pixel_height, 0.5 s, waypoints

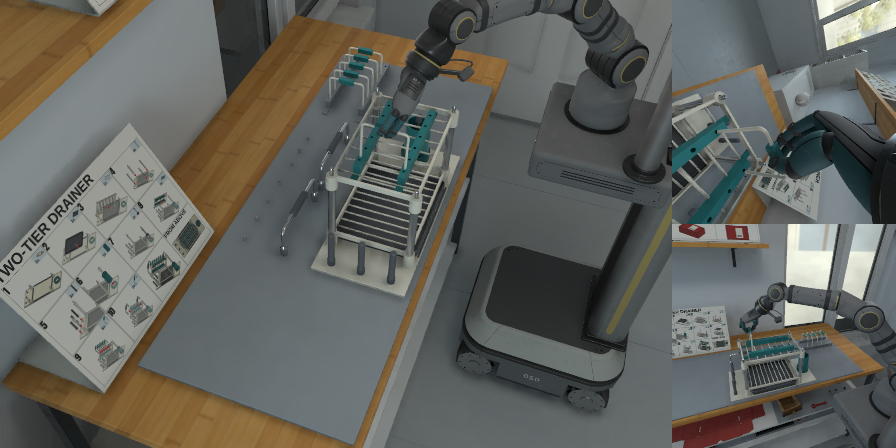R 92 818 979, -41 90 16, -36 0 -93, 8, tips 13 29 104, 20 49 105, 5 49 105. Base. Camera 1141, 0 74 67, 100 0 0

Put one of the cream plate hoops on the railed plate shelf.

R385127322498499499492t500509497i500496499m500495498 B500500500
